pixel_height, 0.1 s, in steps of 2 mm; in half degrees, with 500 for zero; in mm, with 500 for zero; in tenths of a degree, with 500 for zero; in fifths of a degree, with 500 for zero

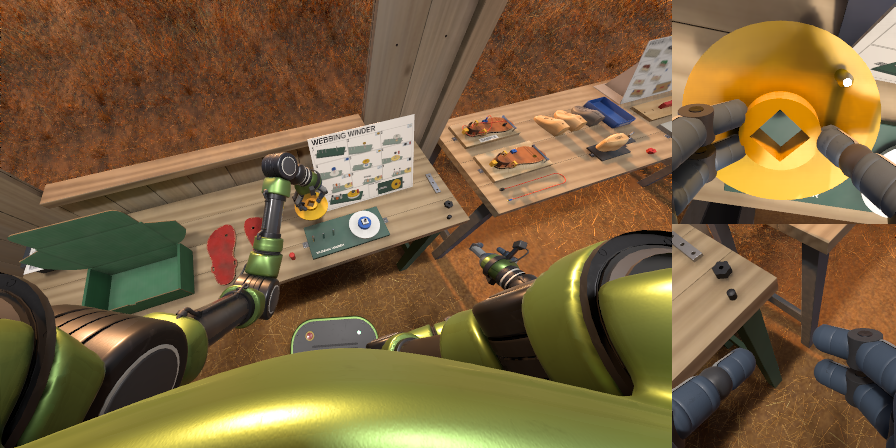R 460 644 253, 36 65 67, 88 0 -47, 34, tips 0 -26 145, 12 25 146, -12 25 146. L -90 702 461, -1 100 1, 91 0 41, 39, tips 0 27 145, 12 -29 147, -12 -29 147. Base. Head -4 62. Camera 1635, 0 88 47, 100 0 0

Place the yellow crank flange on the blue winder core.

Rt500500500i500500500m500500500 L320205472500523499486t500479493i500518495m500518495 B500500500
